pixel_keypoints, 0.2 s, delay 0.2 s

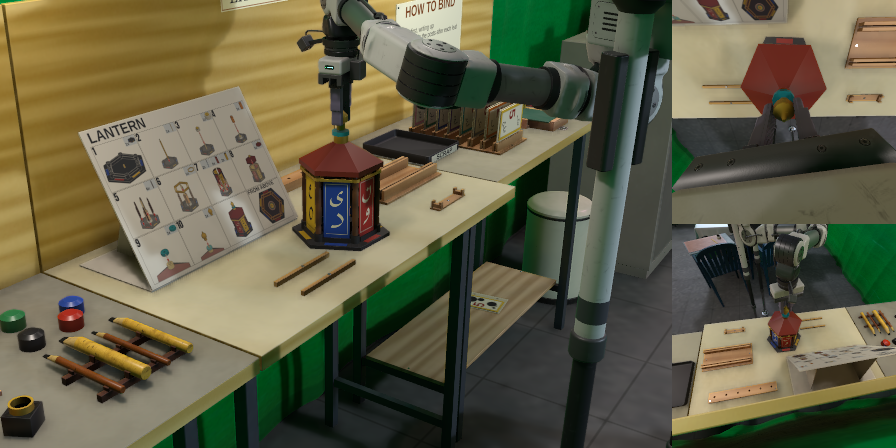R 10 -207 1651, 0 93 38, 39 -35 85, 27. Base. Camera 677, 0 -93 -38

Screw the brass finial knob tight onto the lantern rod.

R504247501490343504517337497 B500500500
